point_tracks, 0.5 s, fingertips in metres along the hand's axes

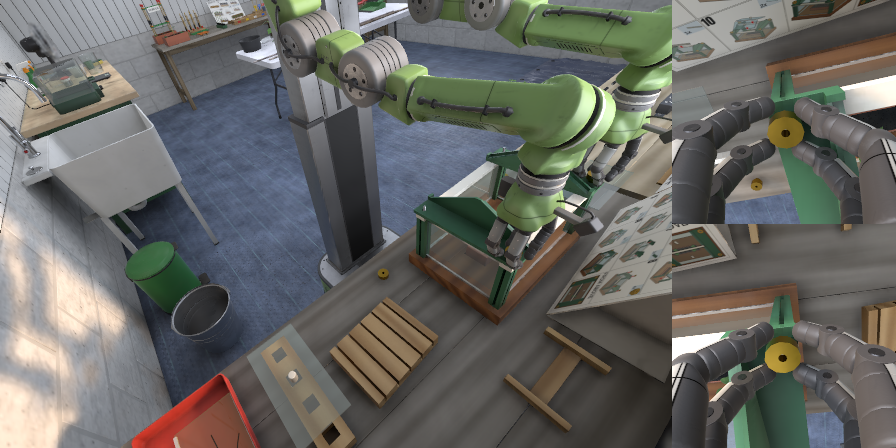R 315 49 546, 16 71 68, -84 46 -29, 13, tips 18 -15 146, 18 14 146, -18 15 146, -18 -15 147. L 550 -106 655, 16 71 68, -91 38 -18, 13, tips 18 15 147, 18 -15 147, -18 -14 147, -18 15 147. Base. Camera 661, -17 -72 -68
0: (532.1, 198.5, 0.464)
1: (519.7, 246.3, 0.551)
2: (507.2, 255.4, 0.541)
3 thumb: (0.018, -0.015, 0.146)
4 index: (0.018, 0.014, 0.146)
5 middle: (-0.018, 0.015, 0.146)
6 ring: (-0.018, -0.015, 0.147)
10: (621.8, 119.2, 0.573)
11: (589.1, 175.4, 0.652)
12: (601.0, 169.9, 0.658)
13 thumb: (0.018, 0.015, 0.147)
14 index: (0.018, -0.015, 0.147)
15 middle: (-0.018, -0.014, 0.147)
16 ring: (-0.018, 0.015, 0.147)
base: (0.000, 0.000, 0.000)

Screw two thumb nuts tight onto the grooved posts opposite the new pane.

0: (530.6, 199.0, 0.465)
1: (511.6, 246.8, 0.554)
2: (513.9, 255.4, 0.540)
3 thumb: (0.018, -0.006, 0.146)
4 index: (0.018, 0.008, 0.146)
5 middle: (-0.018, 0.008, 0.146)
6 ring: (-0.018, -0.006, 0.147)
10: (622.1, 119.1, 0.573)
11: (596.3, 175.4, 0.648)
12: (594.4, 169.8, 0.661)
13 thumb: (0.018, 0.006, 0.147)
14 index: (0.018, -0.006, 0.147)
15 middle: (-0.018, -0.006, 0.147)
16 ring: (-0.018, 0.006, 0.147)
